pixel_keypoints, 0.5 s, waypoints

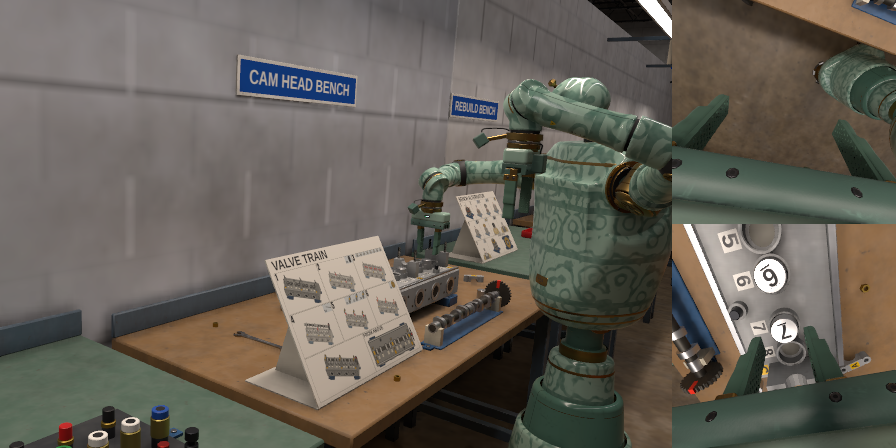R 284 79 1873, -7 98 16, -81 -15 57, 42. L 361 -29 1209, -6 98 16, 51 -11 85, 110. Base. Camera 534, 6 -99 -16

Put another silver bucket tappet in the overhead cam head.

R597411488603471488584467488 L685387500 B500500500
